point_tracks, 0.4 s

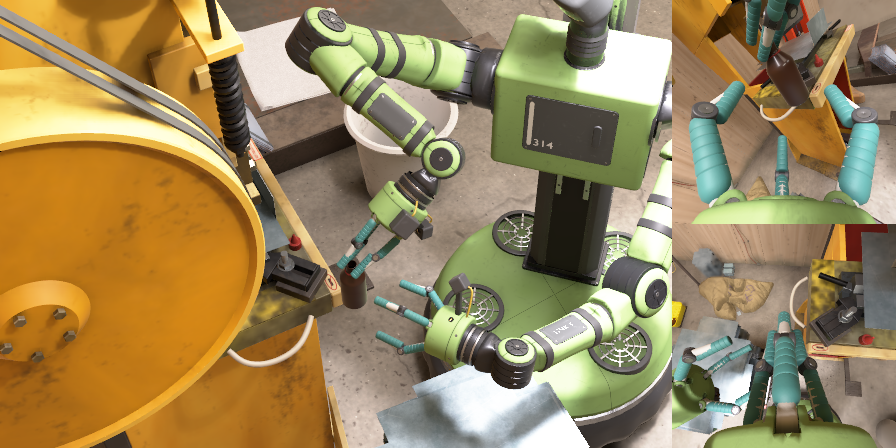R 23 65 1813, -64 74 21, -74 -67 10, 21. L 82 134 1832, -85 -36 38, 52 -66 54, 94. Camera 1570, -7 -64 -77
0: (397.5, 208.2, 1.788)
1: (358.3, 271.5, 1.811)
2: (339.6, 254.5, 1.814)
10: (450.2, 334.5, 1.787)
11: (401.9, 281.2, 1.863)
12: (367.3, 329.9, 1.801)

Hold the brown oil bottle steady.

0: (397.6, 208.1, 1.788)
1: (355.6, 269.1, 1.811)
2: (342.2, 256.7, 1.814)
10: (426.9, 323.0, 1.803)
11: (379.9, 270.5, 1.879)
12: (344.9, 318.2, 1.817)
